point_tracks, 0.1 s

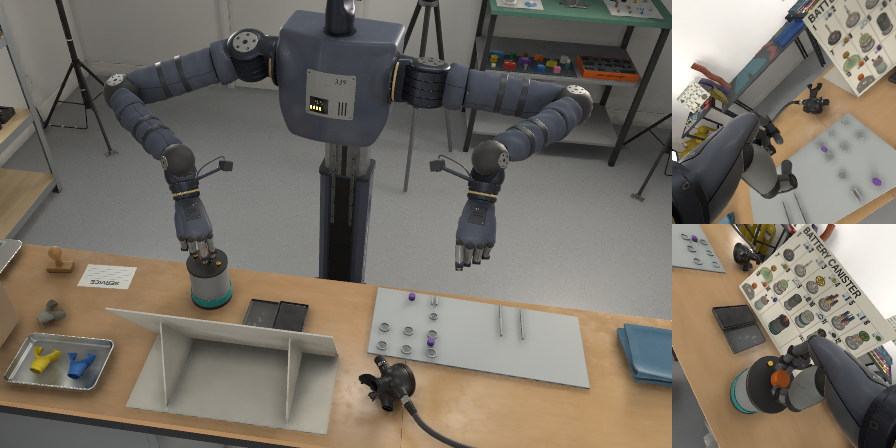R -301 67 1377, -3 75 66, 37 62 -69, 21, tips 14 28 124, 24 63 125, 6 63 125, -10 41 62, -21 40 56. L 262 77 1253, -3 75 66, 27 -63 73, 15, tips 17 -26 107, 17 -68 108, 6 -43 74, -10 -41 66, -22 -39 60. Base. Camera 1112, 3 -75 -66
0: (198.3, 212.4, 1.297)
1: (203.0, 246.1, 1.391)
2: (206.9, 257.6, 1.363)
3: (0.014, 0.028, 0.124)
4: (0.024, 0.063, 0.125)
5: (0.006, 0.063, 0.125)
6: (-0.010, 0.041, 0.062)
7: (-0.021, 0.040, 0.056)
10: (469.5, 216.7, 1.173)
11: (460.4, 254.2, 1.266)
12: (458.4, 265.4, 1.240)
13: (0.017, -0.026, 0.107)
14: (0.017, -0.068, 0.108)
15: (0.006, -0.043, 0.074)
16: (-0.010, -0.041, 0.066)
17: (-0.022, -0.039, 0.060)
base: (0.000, 0.000, 0.000)

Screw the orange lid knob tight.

0: (198.3, 212.5, 1.297)
1: (205.9, 248.1, 1.386)
2: (204.0, 255.9, 1.367)
3: (0.016, 0.041, 0.121)
4: (0.023, 0.056, 0.123)
5: (0.006, 0.055, 0.122)
6: (-0.010, 0.041, 0.059)
7: (-0.021, 0.040, 0.055)
10: (469.7, 216.9, 1.174)
11: (460.5, 254.3, 1.266)
12: (458.6, 265.6, 1.240)
